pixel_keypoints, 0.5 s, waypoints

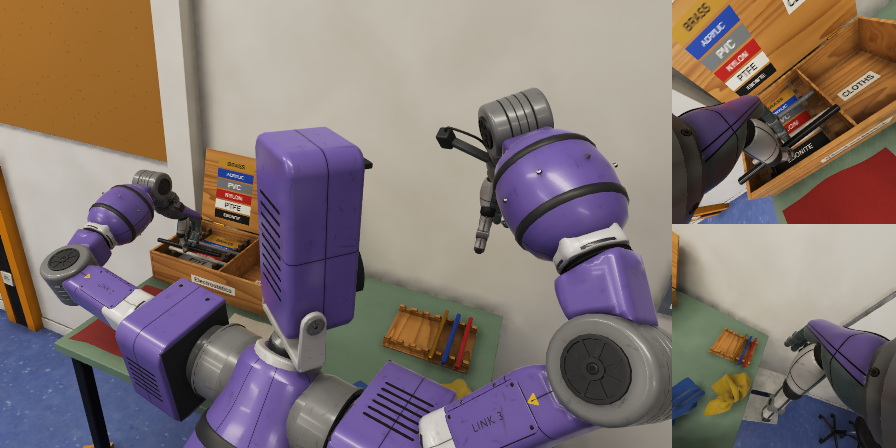R 244 12 733, -7 89 45, 54 -35 77, 96, tips 15 -12 123, 21 106 124, 4 106 125, -13 107 122. L -402 61 1275, -10 93 36, -44 28 -85, 6, tips 15 -36 124, 21 -58 125, 4 -57 126, -12 -55 122. Base. Camera 787, 6 -89 -46

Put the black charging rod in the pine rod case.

R671401499 L353477505351540507355536502t499483494i500510496m500503499r500503499 B500500500
